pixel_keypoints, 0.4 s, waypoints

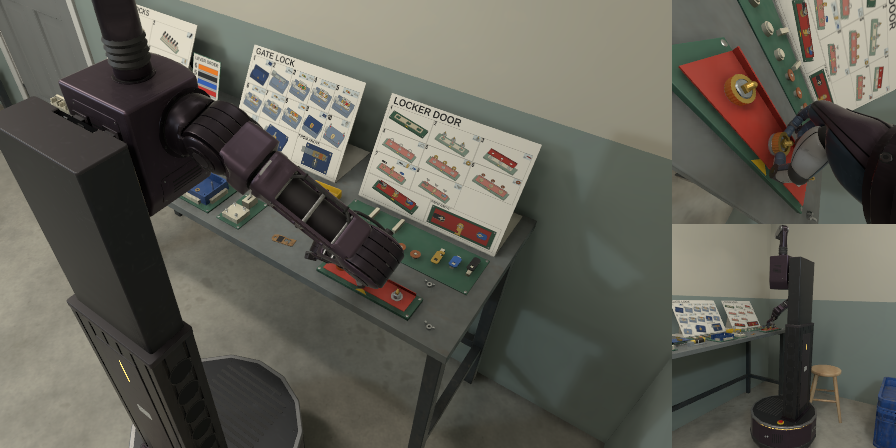R 83 135 1290, 31 82 48, 58 -56 59, 14, tips 12 21 91, 14 57 92, 5 38 53, -8 36 47, -18 35 42. Base. Camera 1803, 0 -73 -68

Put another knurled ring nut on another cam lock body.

R521525489532589497535570504t500497500i499503500m500500500r500500500l500500500 B500500500
